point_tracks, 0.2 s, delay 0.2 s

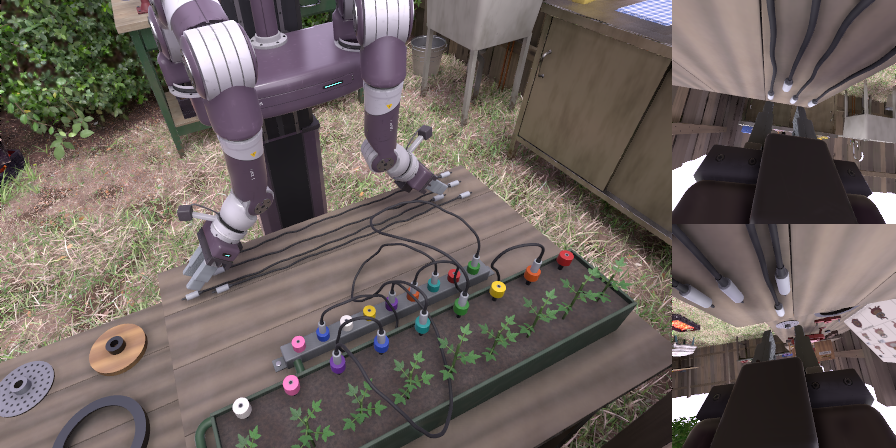R -294 110 834, -60 74 29, 43 61 -67, 30. L 246 -98 995, 70 22 68, -44 -62 65, 31. Base. Camera 706, -6 -71 -70
0: (223.1, 233.6, 0.799)
1: (190.4, 268.2, 0.850)
2: (195.1, 285.0, 0.817)
10: (406.7, 167.7, 0.913)
11: (428.6, 177.4, 1.011)
12: (441.1, 188.9, 0.978)
base: (0.000, 0.000, 0.000)

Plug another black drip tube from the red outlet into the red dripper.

0: (223.5, 237.3, 0.810)
1: (190.4, 270.9, 0.860)
2: (195.2, 287.8, 0.827)
10: (405.7, 171.0, 0.923)
11: (427.7, 180.3, 1.021)
12: (439.9, 191.9, 0.988)
